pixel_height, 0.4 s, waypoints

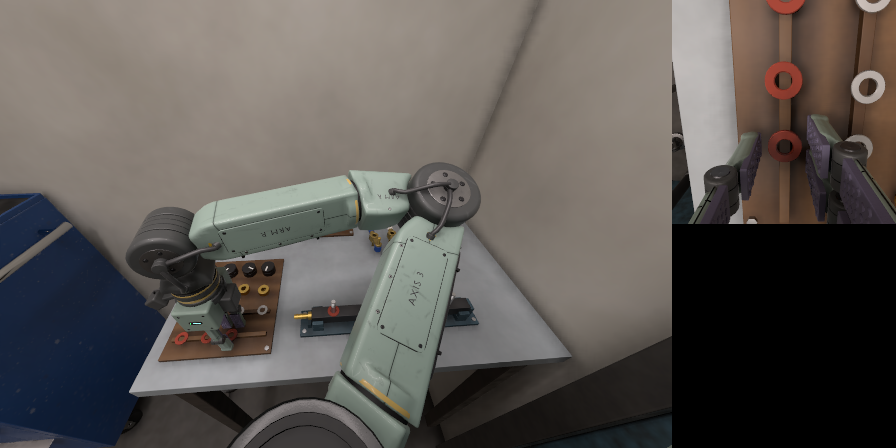R -210 444 201, 0 100 0, -7 0 100, 32. Base. Camera 468, 0 64 77, 100 0 0

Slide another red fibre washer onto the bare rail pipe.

R228330024500500500489 B500500500
